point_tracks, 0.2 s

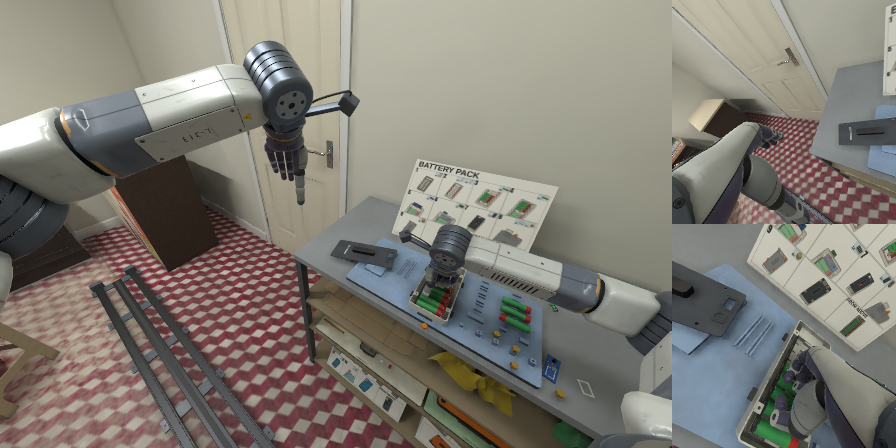R 264 189 641, -14 90 42, 59 -26 76, 8, tips 18 30 107, 18 63 106, 6 43 74, -10 40 66, -21 39 59. L -83 -83 490, 0 81 58, 23 57 -79, 96, tips 15 12 123, 21 -106 124, 4 -106 125, -13 -107 122, -28 -104 102. Base. Camera 559, 0 -81 -58
0: (441.6, 253.9, 0.591)
1: (425.8, 291.6, 0.630)
2: (428.6, 286.7, 0.652)
3: (0.018, 0.030, 0.107)
4: (0.018, 0.063, 0.106)
5: (0.006, 0.043, 0.074)
6: (-0.010, 0.040, 0.066)
7: (-0.021, 0.039, 0.059)
10: (290.6, 126.8, 0.420)
11: (299.6, 197.8, 0.444)
12: (294.7, 174.6, 0.536)
13: (0.015, 0.012, 0.123)
14: (0.021, -0.106, 0.124)
15: (0.004, -0.106, 0.125)
16: (-0.013, -0.107, 0.122)
17: (-0.028, -0.104, 0.102)
base: (0.000, 0.000, 0.000)

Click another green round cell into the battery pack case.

0: (441.2, 254.8, 0.595)
1: (425.6, 292.5, 0.633)
2: (428.5, 287.6, 0.656)
4: (0.017, 0.064, 0.108)
10: (290.9, 126.9, 0.421)
11: (299.8, 197.8, 0.445)
12: (294.9, 174.6, 0.537)
